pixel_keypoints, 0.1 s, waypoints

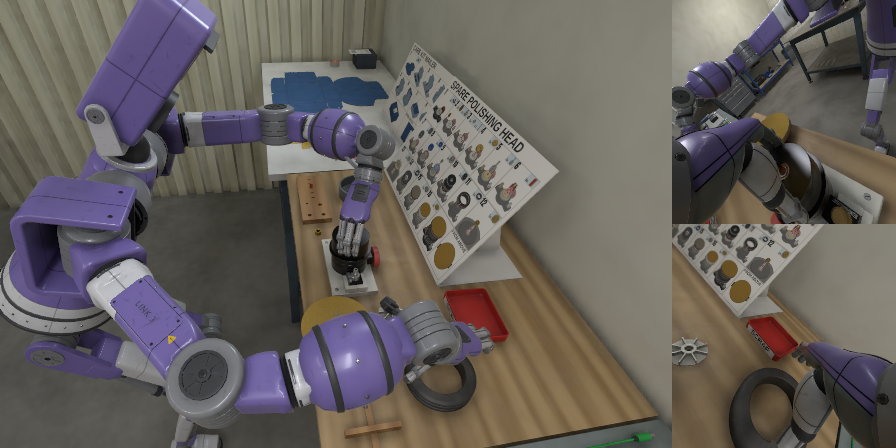R 198 255 710, -5 74 67, 87 -30 40, 96, tips 15 -35 108, 21 128 108, 4 129 110, -12 129 106. L 33 30 895, -3 77 64, 33 -60 73, 84, tips 16 4 125, 21 -96 126, 4 -96 125, -12 -94 122. Base. Camera 703, 3 -76 -65

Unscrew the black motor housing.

R621649500t500500500i500501499m500500500r500500500 L516456500519501493508535508t500454498i499527500m500514499r500501500 B500500500
